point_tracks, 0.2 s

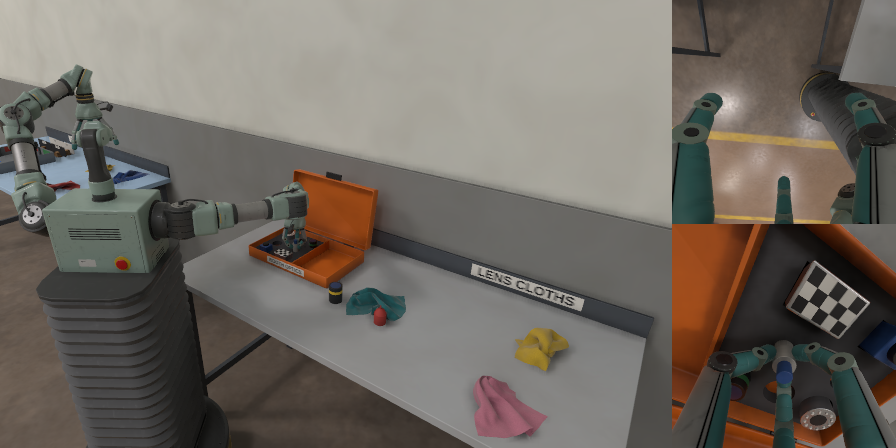R -172 89 1922, -1 90 43, -80 -27 53, 20, tips 0 -18 146, 16 10 146, -15 9 146. L -935 -320 1744, -1 90 43, 100 1 -1, 142, tips 0 82 147, 71 -41 147, -71 -41 147. Base. Camera 966, 1 -90 -43
0: (294.1, 218.3, 1.870)
1: (298.4, 245.1, 1.911)
2: (291.3, 242.4, 1.933)
3: (0.000, -0.018, 0.146)
4: (0.016, 0.010, 0.146)
5: (-0.015, 0.009, 0.146)
10: (86.9, 109.1, 1.692)
11: (114.8, 140.7, 1.743)
12: (73.2, 140.2, 1.744)
13: (0.000, 0.082, 0.147)
14: (0.071, -0.041, 0.147)
15: (-0.071, -0.041, 0.147)
base: (0.000, 0.000, 0.000)

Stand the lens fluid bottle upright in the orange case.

0: (294.1, 219.2, 1.872)
1: (297.1, 245.4, 1.917)
2: (292.6, 243.7, 1.930)
3: (0.000, -0.009, 0.142)
4: (0.002, 0.002, 0.139)
5: (-0.002, 0.002, 0.139)
10: (86.8, 109.1, 1.692)
11: (114.8, 140.6, 1.743)
12: (73.2, 140.2, 1.744)
